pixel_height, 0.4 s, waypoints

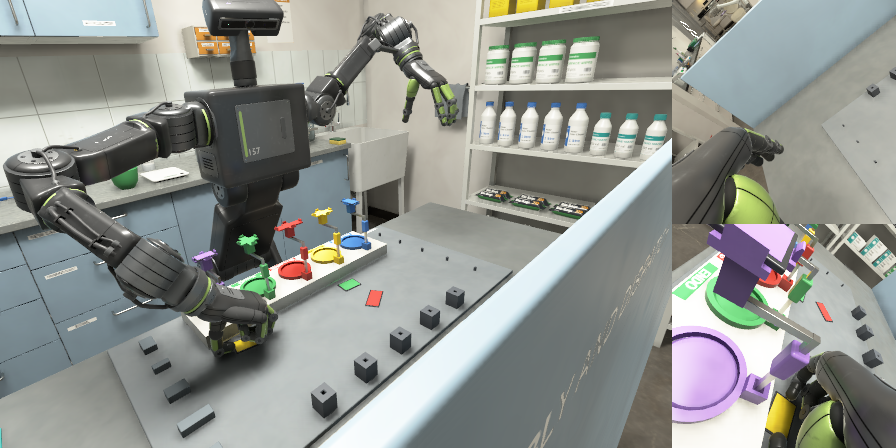R -175 418 485, 0 100 0, 85 0 52, 22, tips 17 20 107, 17 71 108, 6 43 65, -10 40 59, -21 40 53. L 210 123 920, 0 100 0, -67 0 75, 96, tips 15 12 123, 21 -106 124, 4 -106 125, -13 -107 122, -28 -104 102. Base. Camera 423, -2 39 92, 100 6 0

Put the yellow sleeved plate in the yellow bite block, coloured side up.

R245336026500508500485t500504499i501494498m500501499r500501499l501500500 L424118300500500500500 B500500500
